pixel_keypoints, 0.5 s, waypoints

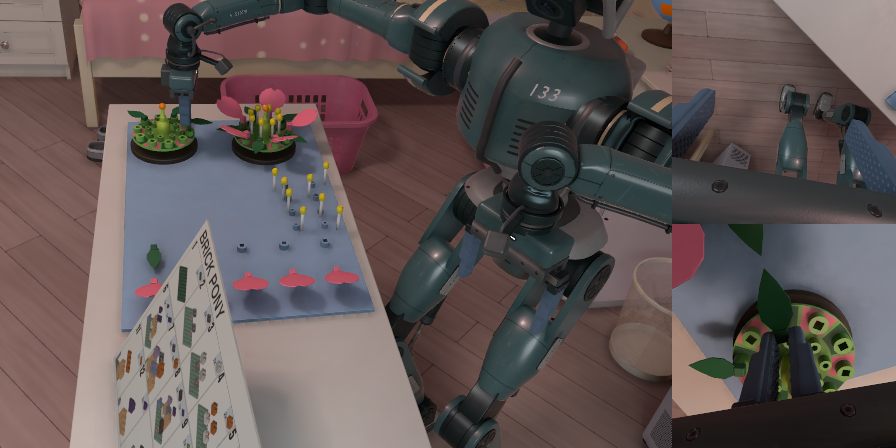R -318 -225 1503, -10 79 61, 6 62 -78, 10. L 210 89 901, -10 78 61, -63 -52 57, 110. Base. Camera 858, 10 -78 -61

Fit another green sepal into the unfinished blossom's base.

R348269506350344503349350508 L688492500 B500500500
